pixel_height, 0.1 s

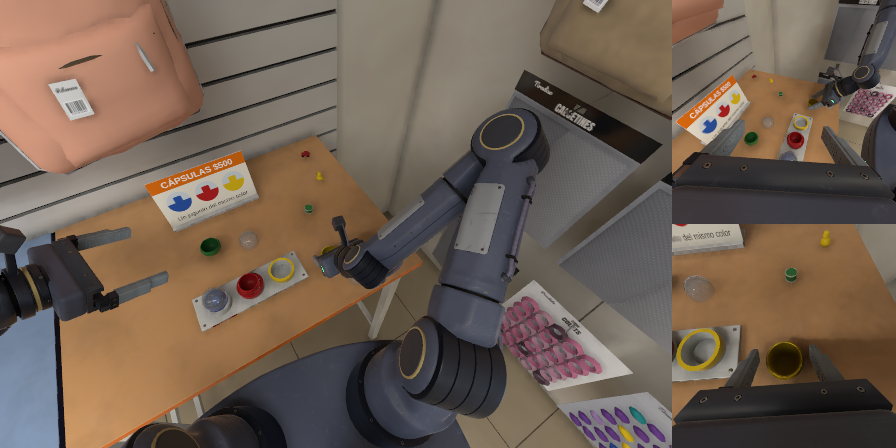R -15 684 392, -33 76 57, 86 0 50, 71. L -326 436 244, 56 50 66, 74 6 -67, 110. Base. Camera 718, 0 82 58, 100 0 0

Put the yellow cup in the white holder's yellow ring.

R329252034500500500478 L139255282
